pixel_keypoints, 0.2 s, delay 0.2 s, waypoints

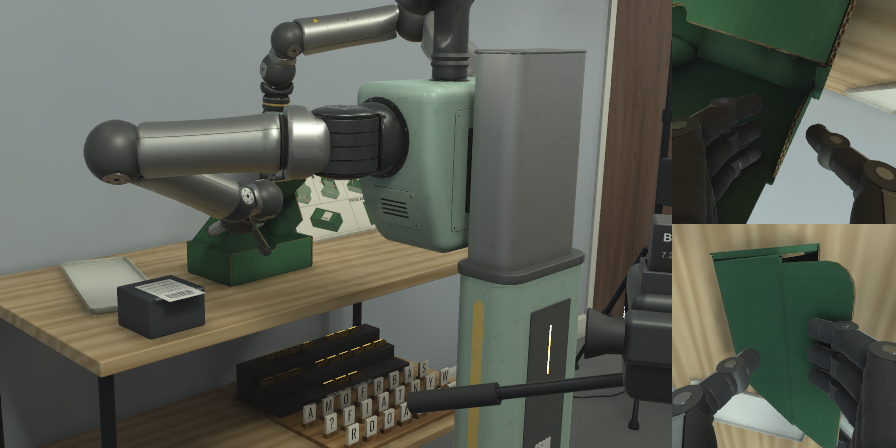R -142 -108 1915, -8 96 28, 71 25 -66, 38, tips 0 -29 145, 23 27 147, 0 27 146, -23 27 146. L -229 4 1828, -39 21 90, -81 39 -44, 36, tips 0 27 145, 23 -26 146, 0 -27 146, -23 -26 147. Base. Camera 1302, 1 -97 -22

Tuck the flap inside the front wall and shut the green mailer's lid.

R440346500426421501445430498t500500500i500500500m500500500r500500500 L404479473373512475414489479t500520500i500481500m500481500r500481500 B500500500
